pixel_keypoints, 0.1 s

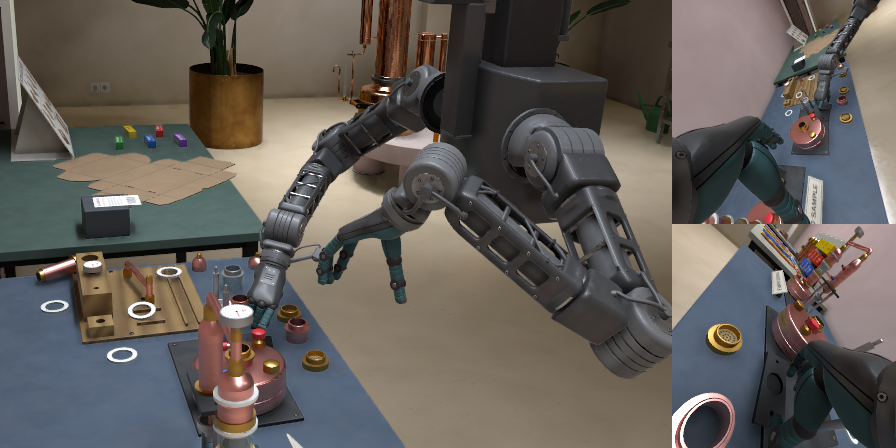R -152 222 1732, -24 91 33, -12 31 -94, 38, tips 15 11 114, 15 83 114, 6 43 74, -10 40 66. L 45 89 1258, -5 93 35, 81 24 -53, 96, tips 15 12 123, 21 -106 124, 4 -106 125, -13 -107 122. Base. Camera 851, 5 -94 -35

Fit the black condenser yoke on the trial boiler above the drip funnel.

R438581495431653494421667498t500501499i500500500m500500500r500500500 L535475500
